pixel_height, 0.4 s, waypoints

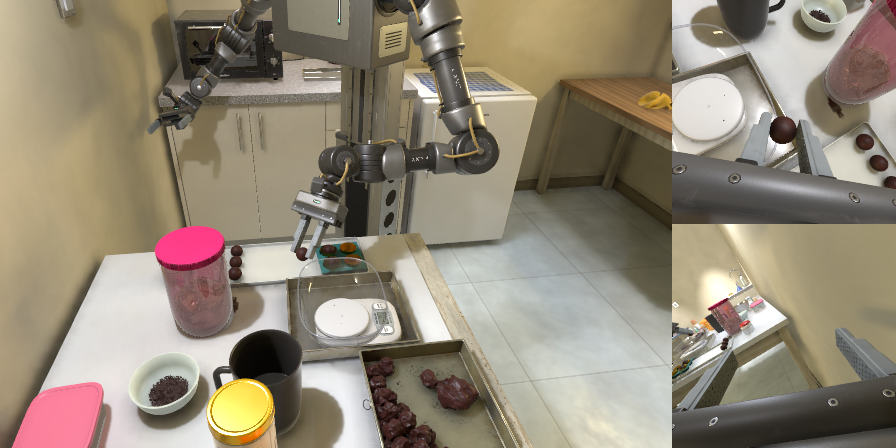R -577 556 1459, -12 7 -99, -96 23 14, 110. L -65 570 775, -36 73 -57, -85 0 53, 28. Base. Camera 711, 1 54 84, 100 -1 0

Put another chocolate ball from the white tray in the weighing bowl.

R165127155 L333287093500476500499 B500500500
